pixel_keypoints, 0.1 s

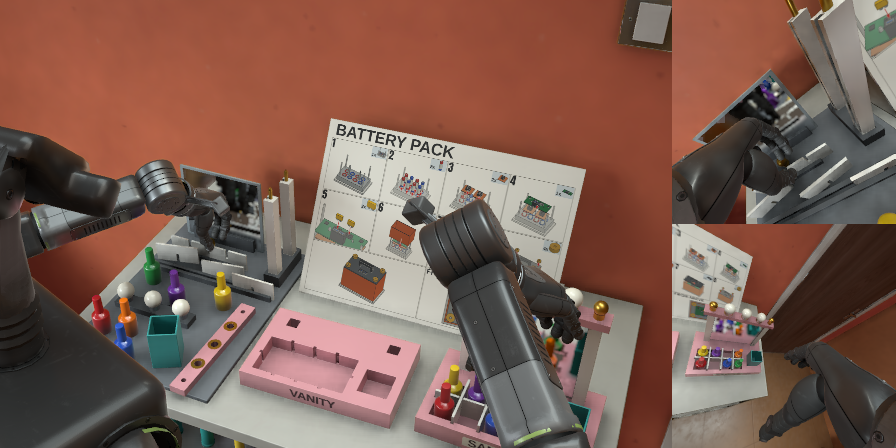R 206 137 985, 0 81 59, 85 -32 43, 96, tips 15 -12 123, 21 106 124, 4 106 125, -13 107 122, -28 104 102. L -231 27 1600, 3 76 65, -40 60 -69, 19, tips 15 -29 125, 24 -64 125, 6 -64 125, -10 -40 67, -22 -39 60. Camera 1039, -1 -80 -59

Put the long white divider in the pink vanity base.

R688554500 L370447501373533500384511502t500500500i500499500m500500500l500500500
